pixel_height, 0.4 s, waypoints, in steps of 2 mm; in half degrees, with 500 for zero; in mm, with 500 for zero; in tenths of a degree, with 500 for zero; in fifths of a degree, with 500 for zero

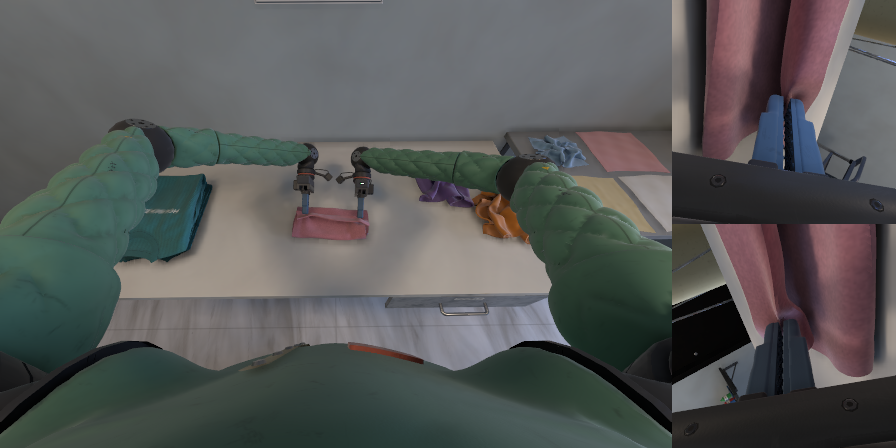R 90 734 522, -4 54 -84, 6 84 54, 2. L -115 734 540, -3 55 -84, -5 -84 -54, 4. Base. Head 0 56. Camera 1577, 0 84 55, 100 0 0

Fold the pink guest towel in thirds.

R359214419498500500498 L305210419498501500497 B500500500 E500500
